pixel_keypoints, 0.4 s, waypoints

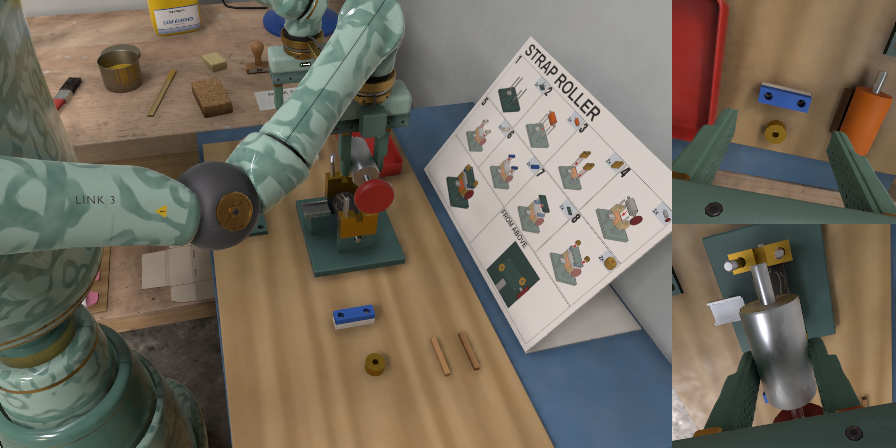R 37 -88 815, -3 72 70, 97 -14 18, 39. L -59 -204 1014, -3 72 70, -97 14 -18, 72. Base. Camera 686, 3 -71 -70

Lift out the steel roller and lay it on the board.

R585372401557489409591481407 L486231402458337410511328412 B500500500
